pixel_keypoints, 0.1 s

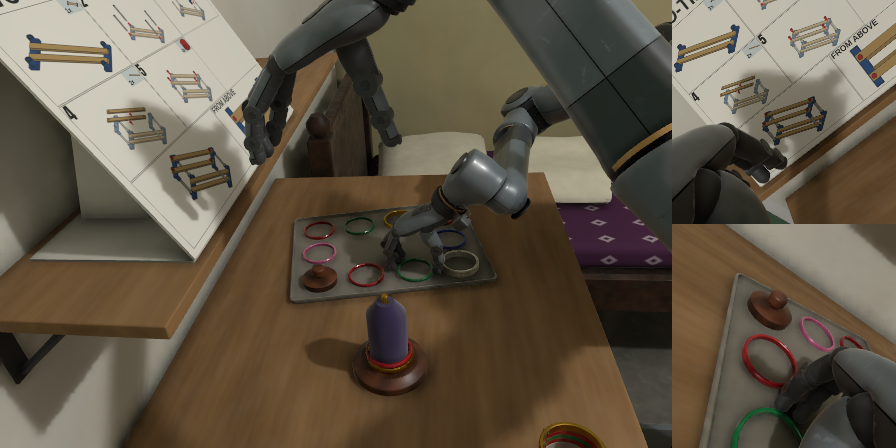R 149 78 982, 9 85 52, -92 -13 38, 66, tips 16 3 123, 27 84 124, 6 87 124, -16 80 121. L -8 -84 489, 11 84 53, 98 -1 -20, 96, tips 17 13 122, 29 -106 123, 6 -107 125, -18 -107 121. Camera 617, -11 -84 -53

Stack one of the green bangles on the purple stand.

R575479501597563502556553500t501502500i500497500m500501501r500499500 L473168501
